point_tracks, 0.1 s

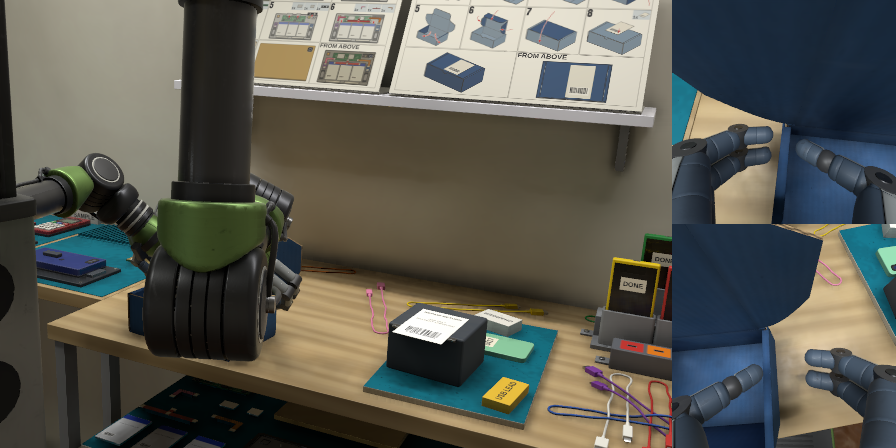R -109 119 1167, 25 68 69, 87 16 -47, 40, tips 0 -29 129, 12 28 131, -12 28 130. L -289 98 1304, 18 67 73, 88 22 -42, 22, tips 0 20 130, 12 -19 130, -12 -19 131. Base. Camera 1308, 5 -97 -24
0: (241.7, 247.7, 1.084)
1: (251.7, 293.4, 1.181)
2: (282.3, 301.2, 1.152)
3: (0.000, -0.029, 0.129)
4: (0.012, 0.028, 0.131)
5: (-0.012, 0.028, 0.130)
10: (149.6, 234.1, 1.217)
11: (183.1, 281.0, 1.295)
12: (164.6, 275.0, 1.313)
13: (0.000, 0.020, 0.130)
14: (0.012, -0.019, 0.130)
15: (-0.012, -0.019, 0.131)
base: (0.000, 0.000, 0.000)

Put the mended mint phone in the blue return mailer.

0: (273.8, 238.7, 1.047)
1: (275.9, 294.9, 1.132)
2: (308.5, 303.0, 1.104)
4: (0.012, 0.028, 0.130)
10: (140.9, 212.9, 1.215)
11: (174.3, 263.1, 1.290)
12: (156.0, 257.8, 1.308)
14: (0.012, -0.018, 0.130)
